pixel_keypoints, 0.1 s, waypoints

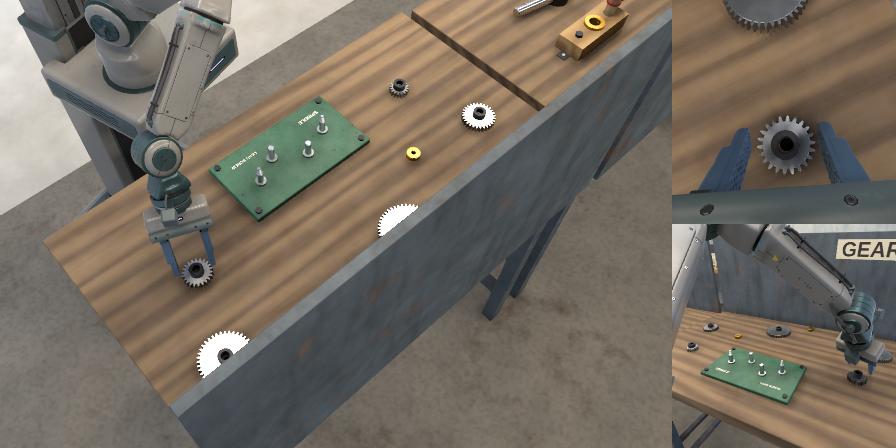R -263 72 1215, 17 85 50, -95 28 -16, 56. Camera 1132, 0 -52 -85

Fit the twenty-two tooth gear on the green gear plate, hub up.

R340477506378551506338568506
